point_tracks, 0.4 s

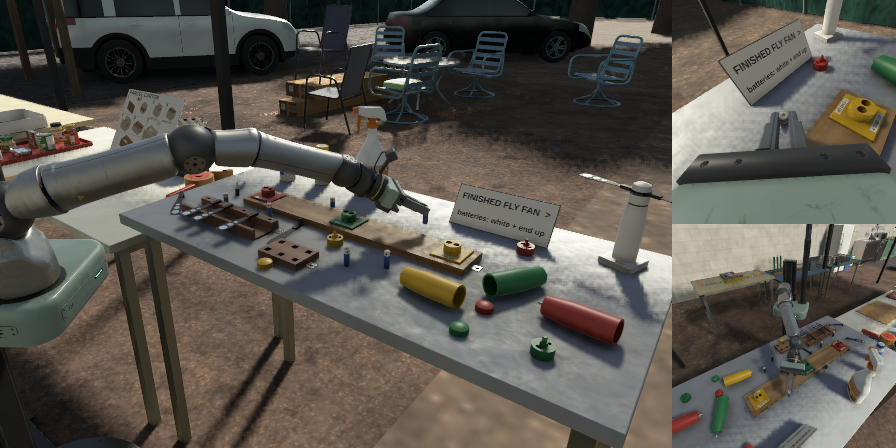R 216 -38 1273, 88 40 26, 8 41 -91, 12. Base. Camera 566, 0 -91 -41
0: (380.5, 187.9, 1.242)
1: (420.4, 205.4, 1.288)
2: (423.5, 210.3, 1.259)
base: (0.000, 0.000, 0.000)

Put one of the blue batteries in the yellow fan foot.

0: (399.9, 190.4, 1.153)
1: (443.3, 210.5, 1.192)
2: (446.1, 215.4, 1.165)
base: (0.000, 0.000, 0.001)
